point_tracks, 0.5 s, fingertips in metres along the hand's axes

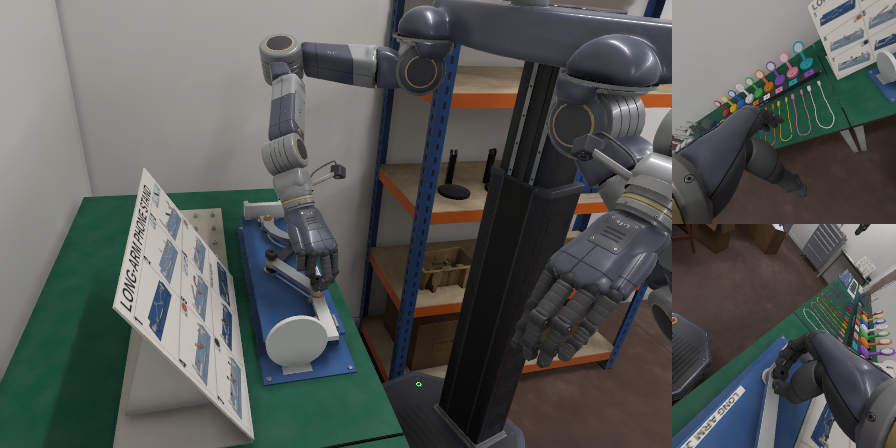R -34 102 904, -6 88 47, 52 43 -73, 20, tips 14 28 124, 24 62 125, 6 64 125, -10 42 57, -22 41 52. L 249 113 536, -6 88 47, 86 -19 47, 96, tips 15 12 123, 21 -106 124, 4 -106 125, -13 -107 122, -28 -104 102. Base. Camera 613, 6 -88 -47
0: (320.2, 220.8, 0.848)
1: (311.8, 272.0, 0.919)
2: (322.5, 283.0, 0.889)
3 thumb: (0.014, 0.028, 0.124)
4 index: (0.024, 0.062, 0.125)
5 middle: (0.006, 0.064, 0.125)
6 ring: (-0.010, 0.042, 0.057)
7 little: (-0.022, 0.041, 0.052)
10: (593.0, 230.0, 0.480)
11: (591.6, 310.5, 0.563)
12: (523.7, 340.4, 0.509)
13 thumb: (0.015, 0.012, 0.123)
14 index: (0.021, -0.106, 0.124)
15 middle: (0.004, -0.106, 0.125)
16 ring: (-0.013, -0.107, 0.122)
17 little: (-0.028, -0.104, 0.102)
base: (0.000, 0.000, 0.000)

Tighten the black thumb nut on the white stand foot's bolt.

0: (319.8, 220.8, 0.848)
1: (304.1, 273.4, 0.914)
2: (329.4, 281.5, 0.896)
3 thumb: (0.014, 0.021, 0.124)
4 index: (0.024, 0.071, 0.125)
5 middle: (0.006, 0.071, 0.125)
6 ring: (-0.010, 0.041, 0.058)
7 little: (-0.021, 0.040, 0.052)
10: (592.4, 230.0, 0.480)
11: (591.4, 310.6, 0.563)
12: (523.3, 340.6, 0.509)
